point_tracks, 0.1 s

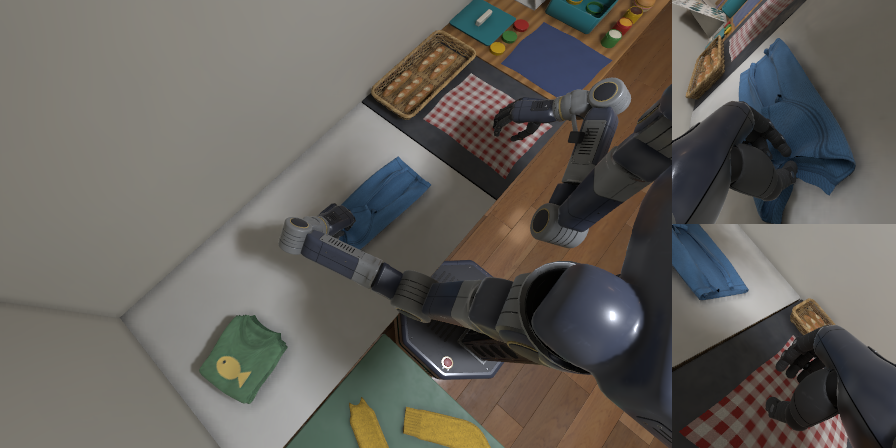R 481 -252 943, -9 30 95, -92 -40 4, 32, tips 15 24 124, 21 70 125, 4 70 125, -13 71 122, -28 73 109. L 23 19 970, 11 28 95, -73 67 -11, 0, tips 16 -37 122, 17 -59 123, 6 -43 72, -10 -40 64, -21 -39 58. Base. Camera 930, -4 -35 -94
0: (533.6, 106.7, 0.829)
1: (514.4, 137.1, 0.942)
2: (497.2, 129.9, 0.944)
3: (0.015, 0.024, 0.124)
4: (0.021, 0.070, 0.125)
5: (0.004, 0.070, 0.125)
6: (-0.013, 0.071, 0.122)
7: (-0.028, 0.073, 0.109)
10: (338.8, 217.1, 0.856)
11: (340.4, 231.9, 0.969)
12: (345.5, 227.2, 0.971)
13: (0.016, -0.037, 0.122)
14: (0.017, -0.059, 0.123)
15: (0.006, -0.043, 0.072)
16: (-0.010, -0.040, 0.064)
17: (-0.021, -0.039, 0.058)
base: (0.000, 0.000, 0.000)

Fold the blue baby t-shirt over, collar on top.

0: (533.5, 106.7, 0.829)
1: (514.4, 137.0, 0.942)
2: (497.1, 129.8, 0.944)
3: (0.015, 0.023, 0.124)
4: (0.021, 0.071, 0.125)
5: (0.004, 0.071, 0.125)
10: (339.1, 217.8, 0.858)
11: (340.9, 232.2, 0.971)
12: (345.9, 227.5, 0.973)
13: (0.016, -0.042, 0.121)
14: (0.017, -0.053, 0.122)
15: (0.006, -0.043, 0.068)
16: (-0.010, -0.040, 0.062)
17: (-0.020, -0.039, 0.055)
